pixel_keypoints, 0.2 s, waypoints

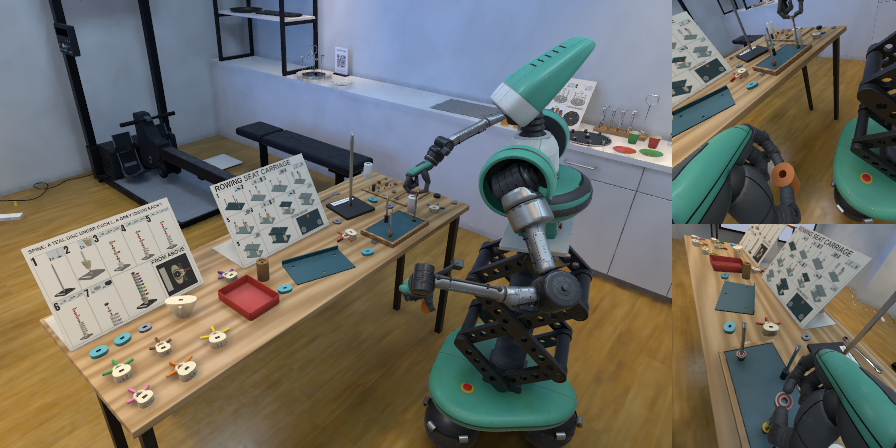R 309 -111 1838, -1 99 17, -100 0 -4, 8, tips 18 31 107, 18 62 108, 6 45 62, -10 43 56, -22 41 51. L 257 227 1355, 32 77 56, 30 47 -83, 12, tips 17 -28 107, 18 -64 109, 6 -45 63, -10 -43 56, -22 -42 50. Base. Camera 940, 1 -87 -49

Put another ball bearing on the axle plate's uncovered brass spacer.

R579411502580458502576458502t500504498i501494498m500499501r500500500l500500500 L579573500590620504587614497t500493497i501509496m500501500r500501500l500500500 B500500500
